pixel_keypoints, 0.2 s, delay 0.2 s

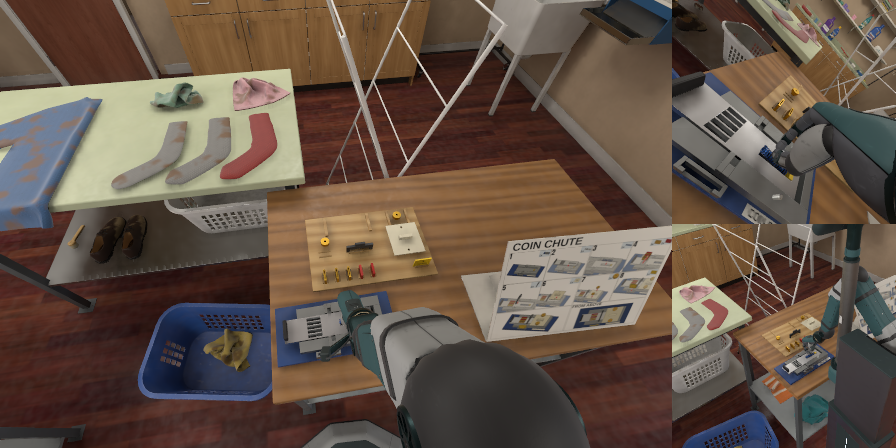R 28 238 755, -1 57 82, -18 -81 56, 0, tips 16 42 121, 17 55 122, 6 43 69. Base. Head 85 55. Camera 825, 0 -57 -82

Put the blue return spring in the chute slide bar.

R512607476512643475509625483t499487504i498510503m500501505 B500500500 E500500
